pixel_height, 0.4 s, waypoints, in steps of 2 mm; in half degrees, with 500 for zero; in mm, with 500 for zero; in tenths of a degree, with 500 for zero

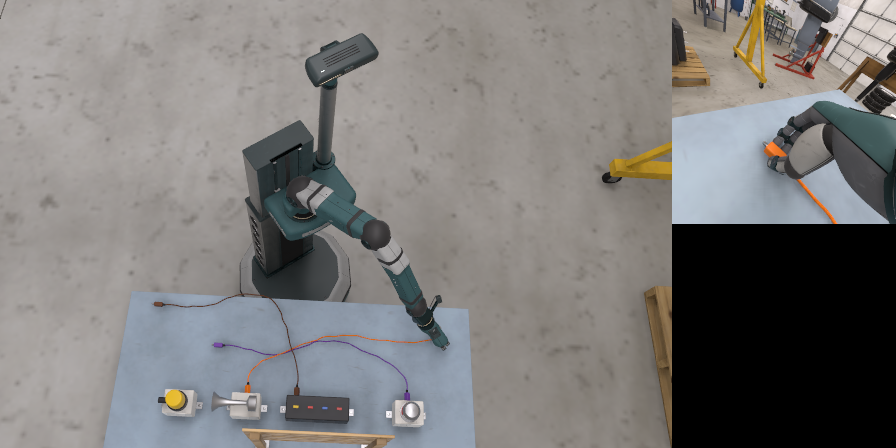R 519 2259 542, 28 96 10, 47 -4 -88, 12, tips 15 28 124, 24 58 125, 6 53 125. Base. Camera 3116, 5 91 41, 100 -5 0

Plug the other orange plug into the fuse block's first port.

R439337440502503500488t501511497i499495498m500494497 B500500500
